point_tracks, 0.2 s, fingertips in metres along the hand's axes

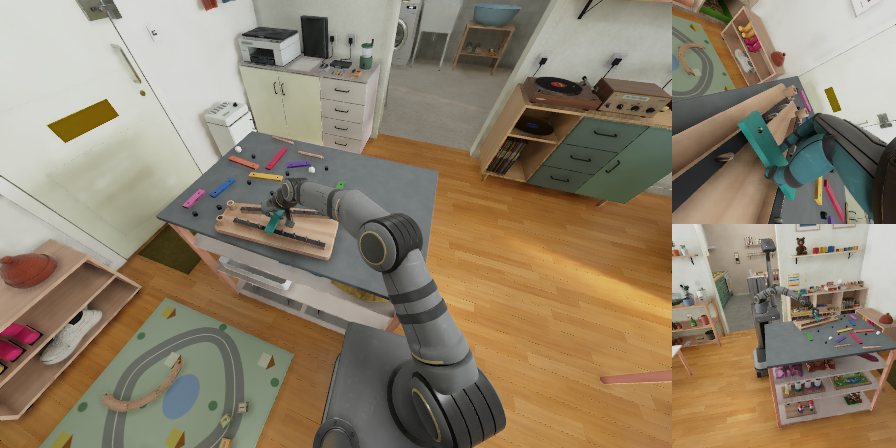R -210 -26 774, 1 40 92, -98 -19 9, 14, tips 12 21 105, 13 57 105, 5 38 53. Base. Head 15 52. Camera 660, 0 -61 -79
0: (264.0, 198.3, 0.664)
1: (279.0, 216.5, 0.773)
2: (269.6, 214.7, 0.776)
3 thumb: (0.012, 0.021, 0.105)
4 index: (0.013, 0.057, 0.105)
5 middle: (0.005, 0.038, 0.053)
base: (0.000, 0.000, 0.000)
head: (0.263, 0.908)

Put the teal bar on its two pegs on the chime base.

0: (264.2, 199.0, 0.666)
1: (277.2, 216.6, 0.776)
2: (271.7, 215.6, 0.777)
3 thumb: (0.012, 0.024, 0.104)
4 index: (0.013, 0.054, 0.105)
head: (0.261, 0.908)
